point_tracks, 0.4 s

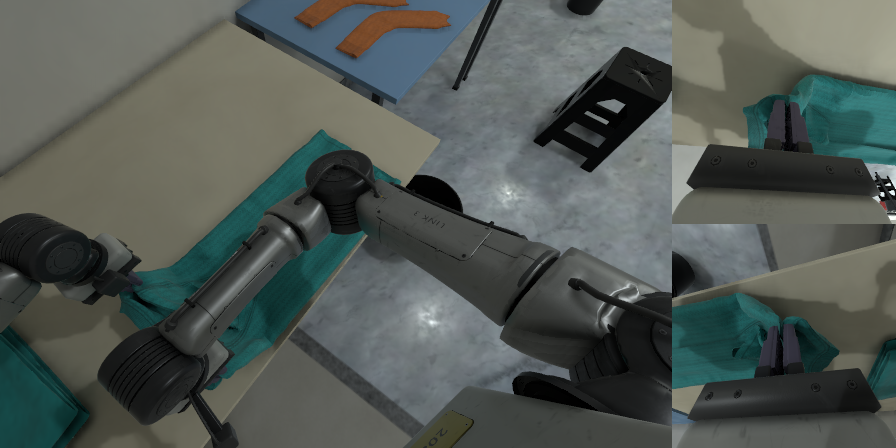R -199 231 488, 0 40 92, -64 70 -31, 5. L -373 100 547, 0 40 91, 64 -71 31, 4. Base. Head -37 66. Camera 653, 0 -40 -92
0: (174.9, 370.0, 0.378)
1: (216.8, 360.5, 0.492)
2: (205.1, 373.5, 0.484)
10: (74.4, 259.0, 0.437)
11: (132.7, 273.6, 0.550)
12: (121.3, 283.9, 0.543)
base: (0.000, 0.000, 0.000)
head: (-0.648, 1.157)

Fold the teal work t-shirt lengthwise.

0: (190.6, 346.4, 0.372)
1: (228.4, 343.5, 0.485)
2: (218.9, 354.0, 0.479)
10: (86.6, 237.0, 0.430)
11: (142.1, 257.2, 0.543)
12: (132.6, 265.6, 0.537)
